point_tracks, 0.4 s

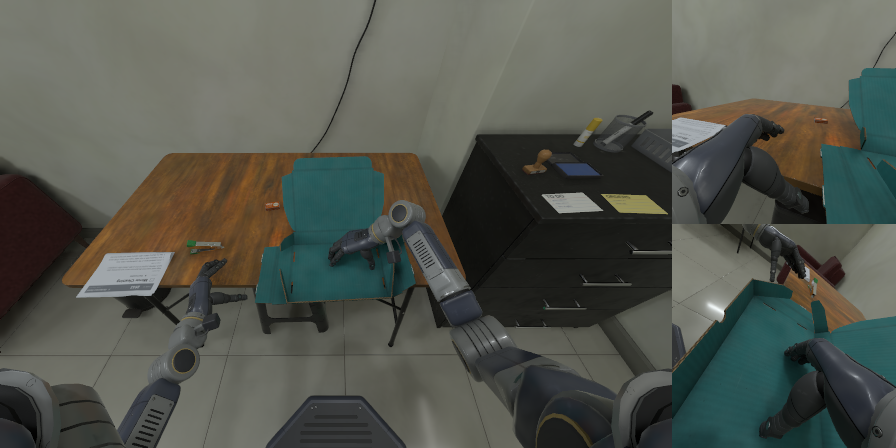R 47 121 731, -5 70 72, -99 -12 5, 96, tips 15 -13 122, 21 106 124, 4 106 125, -13 107 121, -28 105 102. L -286 153 671, 39 -11 91, 58 80 -15, 96, tips 15 12 123, 21 -103 125, 4 -106 125, -13 -107 121, -28 -105 102. Base. Head 0 48. Camera 639, 0 -67 -74
0: (354.9, 237.2, 0.645)
1: (370.1, 265.8, 0.728)
2: (331.6, 260.9, 0.734)
3: (0.015, -0.013, 0.122)
4: (0.021, 0.106, 0.124)
5: (0.004, 0.106, 0.125)
6: (-0.013, 0.107, 0.121)
7: (-0.028, 0.105, 0.102)
10: (190.5, 295.1, 0.562)
11: (242.0, 296.4, 0.663)
12: (220.4, 261.1, 0.680)
13: (0.015, 0.012, 0.123)
14: (0.021, -0.103, 0.125)
15: (0.004, -0.106, 0.125)
16: (-0.013, -0.107, 0.121)
17: (-0.028, -0.105, 0.102)
base: (0.000, 0.000, 0.000)
head: (0.000, 0.838)

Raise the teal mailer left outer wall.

0: (354.6, 239.4, 0.652)
1: (368.8, 267.8, 0.734)
2: (332.7, 263.3, 0.740)
3: (0.013, -0.007, 0.123)
4: (0.021, 0.106, 0.125)
5: (0.003, 0.099, 0.127)
7: (-0.028, 0.104, 0.103)
10: (207.4, 299.1, 0.583)
11: (254.7, 299.8, 0.684)
12: (233.4, 265.5, 0.701)
14: (0.021, -0.106, 0.124)
head: (-0.002, 0.839)
